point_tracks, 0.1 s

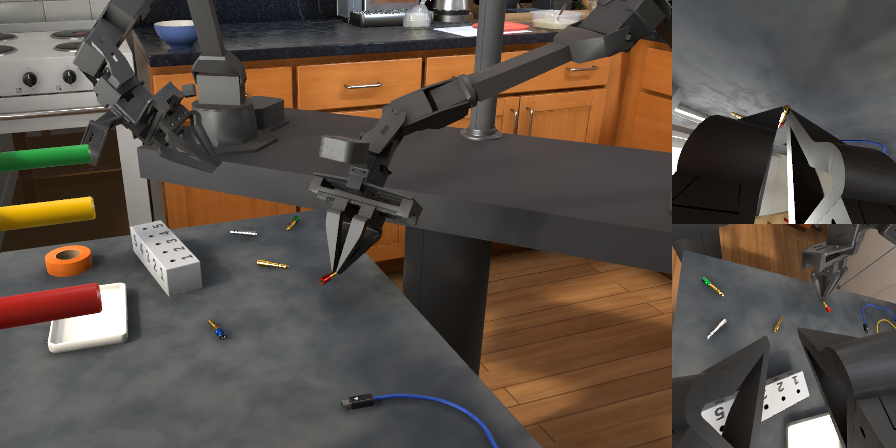R -173 -82 911, 71 69 16, 39 -19 -90, 28. L 3 50 851, -38 91 -16, 82 24 -52, 5. Camera 433, 0 -92 -40
0: (140.8, 99.2, 0.892)
1: (203.6, 167.5, 0.933)
2: (211.5, 157.8, 0.890)
10: (372.1, 177.0, 0.871)
11: (345.7, 265.1, 0.844)
12: (329.3, 259.7, 0.857)

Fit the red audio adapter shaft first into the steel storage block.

10: (366.0, 167.7, 0.880)
11: (332.7, 252.2, 0.855)
12: (321.0, 247.8, 0.867)
